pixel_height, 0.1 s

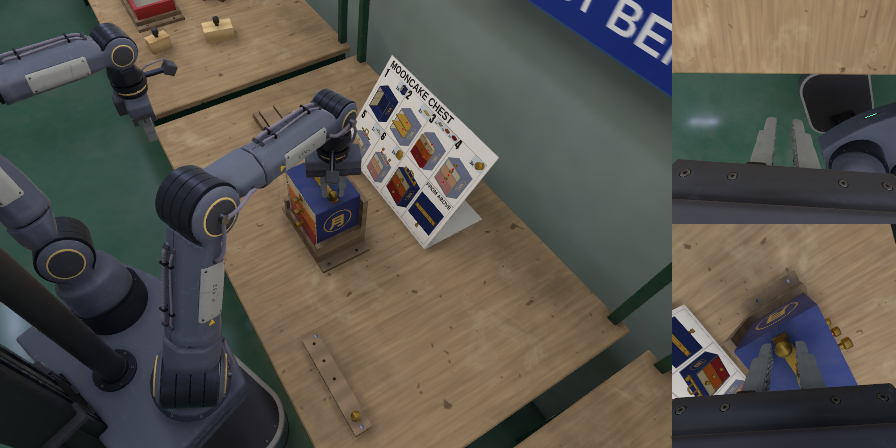R -3 801 647, 0 100 0, -100 0 -7, 25. L -420 763 786, 0 100 0, 43 0 -90, 16. Base. Camera 1023, 0 82 57, 100 0 0

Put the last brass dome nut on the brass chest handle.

R334181257500497499509 L150131260
